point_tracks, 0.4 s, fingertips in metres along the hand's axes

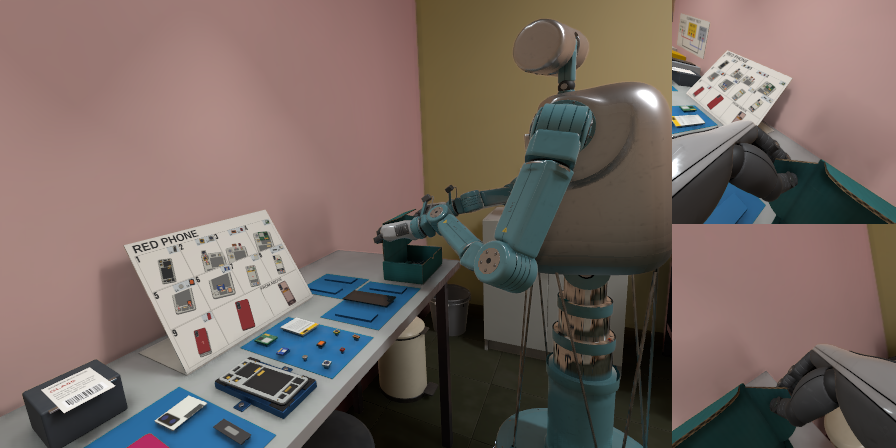R 295 -11 1358, -86 51 1, -10 -19 98, 0, tips 15 38 123, 20 50 124, 3 52 125. L 153 43 1154, -21 27 94, 96 -14 26, 0, tips 15 -39 123, 21 -52 124, 4 -55 126. Base. Camera 433, -9 -98 -19
0: (439.5, 203.9, 1.357)
1: (413.2, 220.5, 1.348)
2: (411.6, 219.5, 1.368)
3 thumb: (0.015, 0.038, 0.123)
4 index: (0.020, 0.050, 0.124)
5 middle: (0.003, 0.052, 0.125)
10: (396.1, 226.4, 1.042)
11: (385.1, 235.7, 1.157)
12: (379.4, 236.6, 1.152)
13 thumb: (0.015, -0.039, 0.123)
14 index: (0.021, -0.052, 0.124)
15 middle: (0.004, -0.055, 0.126)
base: (0.000, 0.000, 0.000)

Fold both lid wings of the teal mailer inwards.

0: (441.5, 205.2, 1.330)
1: (413.7, 221.6, 1.333)
2: (412.5, 220.6, 1.353)
3 thumb: (0.017, 0.052, 0.118)
4 index: (0.020, 0.040, 0.120)
5 middle: (0.004, 0.045, 0.122)
10: (404.2, 225.4, 1.052)
11: (389.1, 235.0, 1.165)
12: (383.8, 236.1, 1.158)
13 thumb: (0.017, -0.053, 0.118)
14 index: (0.020, -0.043, 0.121)
15 middle: (0.005, -0.046, 0.121)
